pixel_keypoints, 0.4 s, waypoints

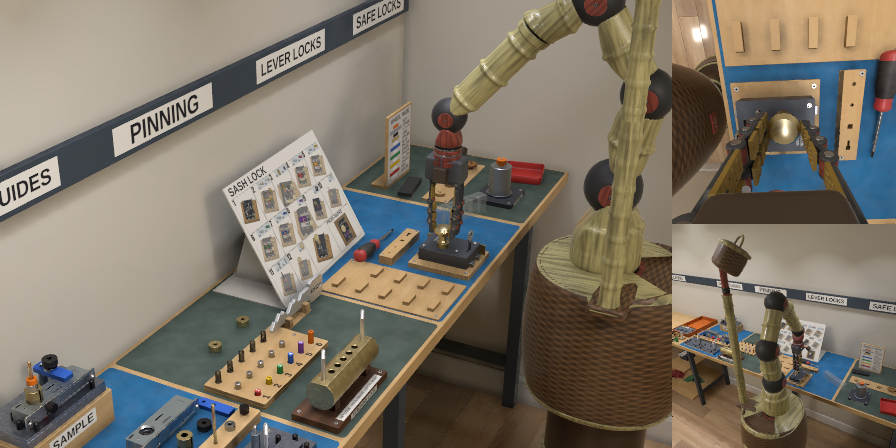R 257 5 2402, 0 91 42, -88 -20 42, 42. Base. Camera 1137, 0 -90 -43

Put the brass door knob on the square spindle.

R608434500621507499591498502 B500500500
